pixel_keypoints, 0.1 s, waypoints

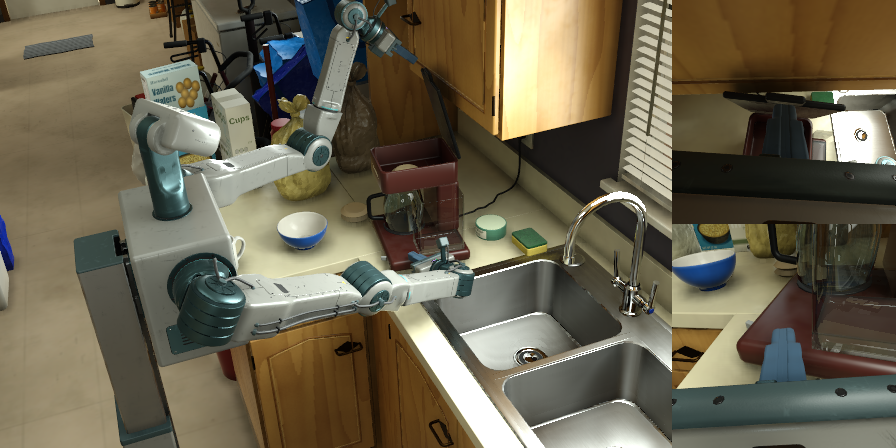R 212 90 2166, -47 -27 84, 87 -32 39, 0. L 200 -437 2076, 78 43 45, 20 50 -84, 0. Camera 1268, -9 -85 -52

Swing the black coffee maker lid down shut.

R601569501573551501578547501 L549215502584254502582250502
